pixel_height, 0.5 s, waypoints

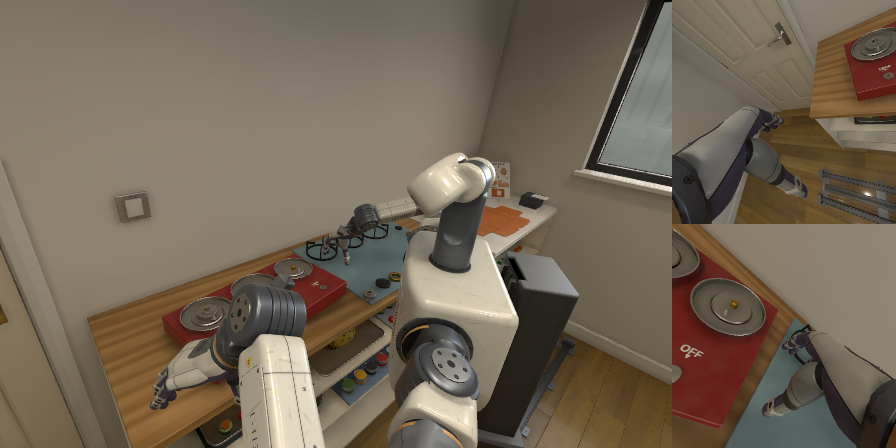R 42 637 1072, 0 100 0, -73 0 68, 91, tips 15 -6 125, 24 100 126, 6 100 125, -10 40 66, -21 39 60. L -163 462 343, 0 100 0, 97 0 -22, 96, tips 15 12 123, 21 -106 124, 4 -106 125, -13 -107 122, -28 -104 102. Base. Camera 754, 3 42 91, 100 -6 0

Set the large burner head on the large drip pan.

R372246099500542500501t500500500i500500500m500500499r500500499l501500499 L209396291500500500500
